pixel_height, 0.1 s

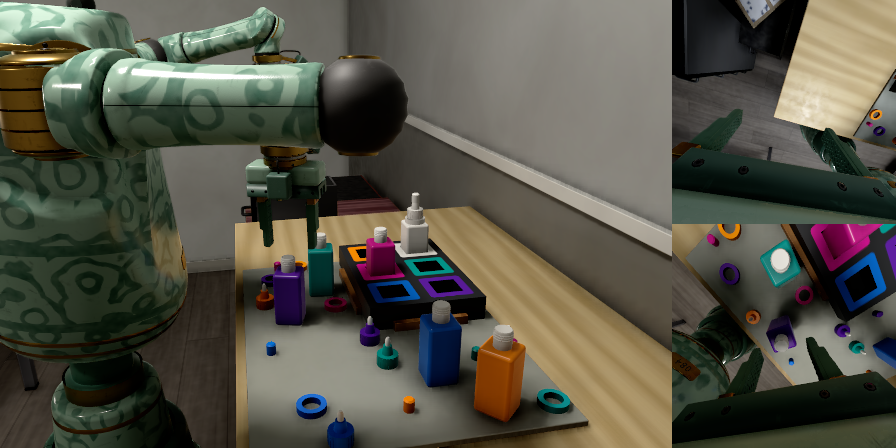R -77 300 798, 1 100 1, 98 -1 -22, 60. L -159 195 1327, 1 100 0, 24 0 -97, 110. Base. Camera 449, -1 33 94, 100 2 0

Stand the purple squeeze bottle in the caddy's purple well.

R287242143499488501500 L271120254
